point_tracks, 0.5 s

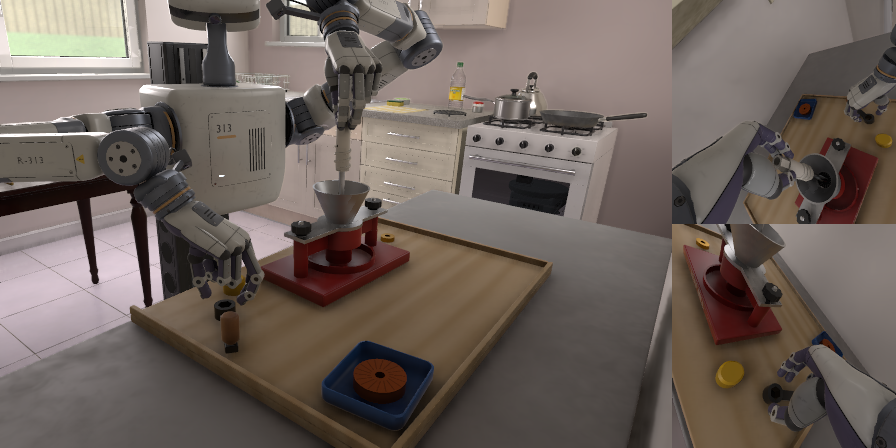R -160 96 684, -3 94 33, 99 7 -8, 40, tips 15 19 124, 23 74 126, 6 74 125, -10 40 66, -21 39 59. L 12 -168 768, -1 94 33, -33 -32 89, 14, tips 15 -33 124, 24 -61 126, 6 -61 125, -10 -43 56, -22 -42 51. Base. Camera 1210, 3 -94 -34
0: (219.8, 210.8, 0.643)
1: (203.5, 288.4, 0.686)
2: (244.1, 291.6, 0.681)
3: (0.015, 0.019, 0.124)
4: (0.023, 0.074, 0.126)
5: (0.006, 0.074, 0.125)
6: (-0.010, 0.040, 0.066)
7: (-0.021, 0.039, 0.059)
10: (343.7, 39.1, 0.728)
11: (338.9, 117.5, 0.783)
12: (346.2, 120.0, 0.753)
13: (0.015, -0.033, 0.124)
14: (0.024, -0.061, 0.126)
15: (0.006, -0.061, 0.125)
16: (-0.010, -0.043, 0.056)
17: (-0.022, -0.042, 0.051)
base: (0.000, 0.000, 0.000)

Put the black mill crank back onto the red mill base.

0: (221.0, 226.7, 0.650)
1: (211.0, 303.1, 0.692)
2: (238.6, 305.4, 0.689)
3: (0.015, 0.031, 0.124)
4: (0.023, 0.062, 0.126)
5: (0.006, 0.062, 0.125)
10: (342.2, 93.7, 0.755)
11: (339.0, 166.6, 0.803)
12: (343.1, 169.2, 0.785)
13: (0.018, -0.051, 0.117)
14: (0.022, -0.051, 0.122)
15: (0.005, -0.051, 0.120)
17: (-0.021, -0.042, 0.051)
